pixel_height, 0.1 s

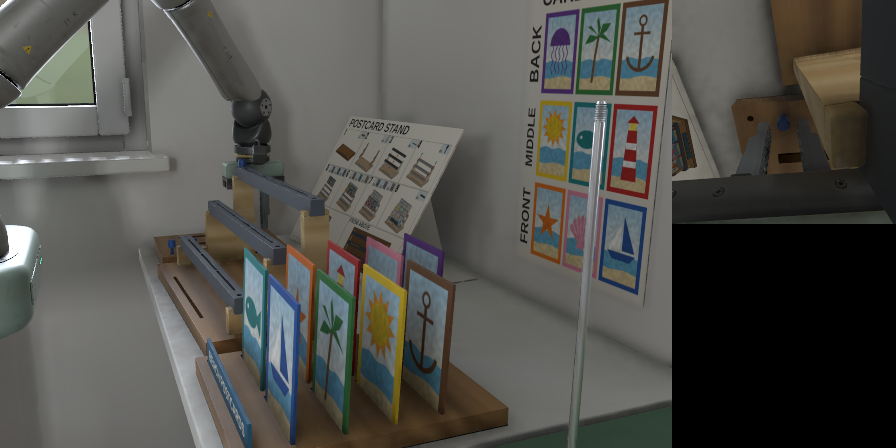R -158 275 1234, 0 100 0, -94 0 -35, 26. Base. Camera 348, 0 22 98, 100 0 0

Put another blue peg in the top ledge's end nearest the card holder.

R254230057500500500500 B500500500
